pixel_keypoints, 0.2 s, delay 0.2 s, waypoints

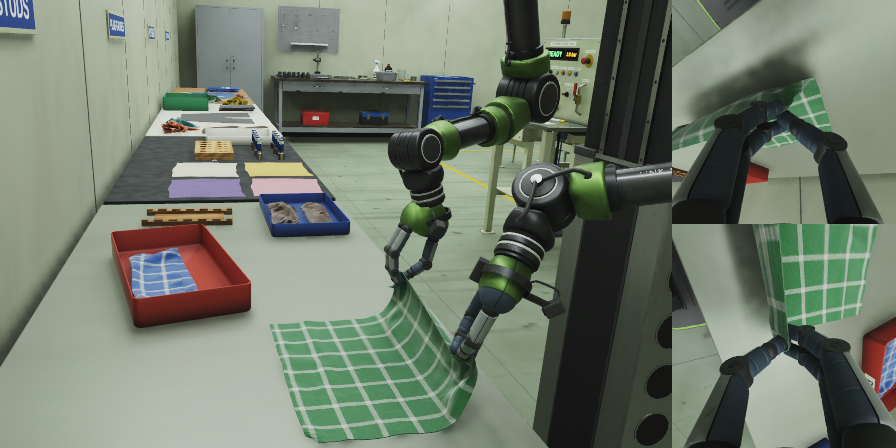R 120 97 1087, -37 92 14, -90 -32 -30, 0, tips 0 -2 145, 12 6 147, -12 5 147. L 179 175 820, -35 85 40, -33 29 -90, 0, tips 0 1 145, 12 -8 147, -12 -2 146. Base. Camera 1316, 4 -96 -29

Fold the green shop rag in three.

R566500496547592498538588498t500523486i500481490m500482490 L631595505599713493599699499t500480488i500519491m500514492 B500500500
